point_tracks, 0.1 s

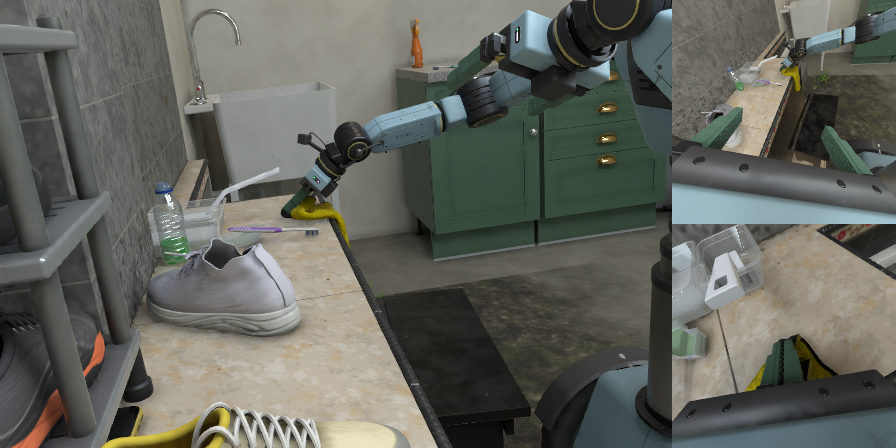R -105 -40 1405, -68 66 32, 16 -29 94, 3. L 198 -161 752, -39 22 89, 92 19 35, 110. Camera 1048, -11 -95 -29
0: (324.5, 169.1, 1.366)
1: (288.0, 206.7, 1.394)
2: (290.4, 204.0, 1.416)
10: (568.7, 43.8, 0.645)
11: (539.3, 105.2, 0.775)
12: (451.8, 76.6, 0.729)

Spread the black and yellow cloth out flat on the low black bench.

0: (328.0, 173.1, 1.347)
1: (292.1, 212.4, 1.374)
2: (294.1, 209.6, 1.395)
10: (567.7, 44.1, 0.645)
11: (538.6, 105.5, 0.775)
12: (451.0, 77.1, 0.729)
